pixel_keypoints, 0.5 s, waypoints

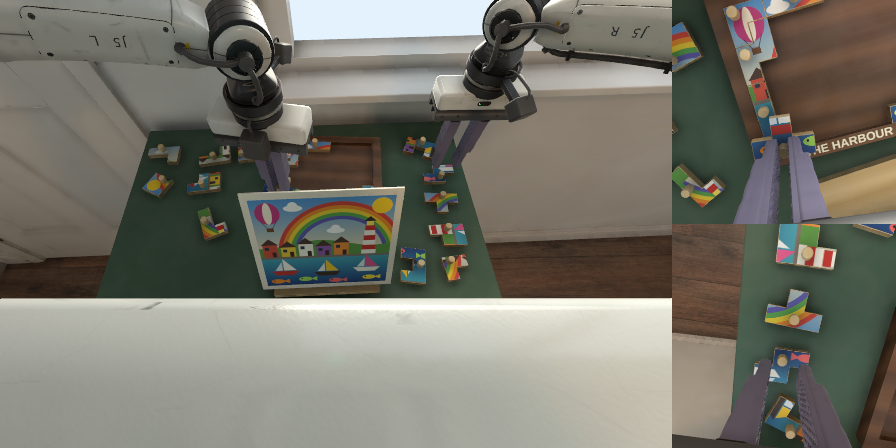R 213 -124 584, 0 47 88, -100 2 -1, 27. L -100 -67 537, -1 47 88, 99 14 -7, 10. Base. Head 0 62. Camera 522, 0 -47 -88

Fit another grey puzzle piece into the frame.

R631342529619412524595413524 L438392541455459535444459531 B500500500 E499500
